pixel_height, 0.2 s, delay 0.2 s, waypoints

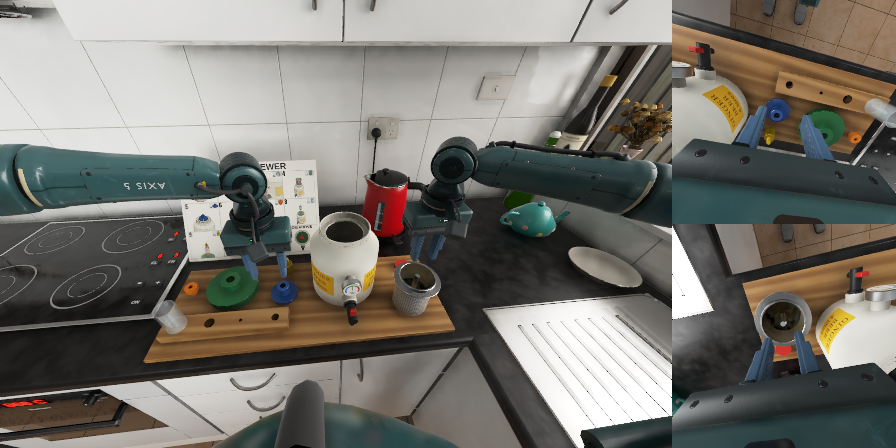R 189 345 345, 1 100 1, -99 1 -13, 30. L -137 355 304, 0 100 0, -99 0 -11, 47. Base. Camera 535, 0 61 79, 100 0 0

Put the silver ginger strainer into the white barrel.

R421261167500503500500 L277265122508498499500 B500500500
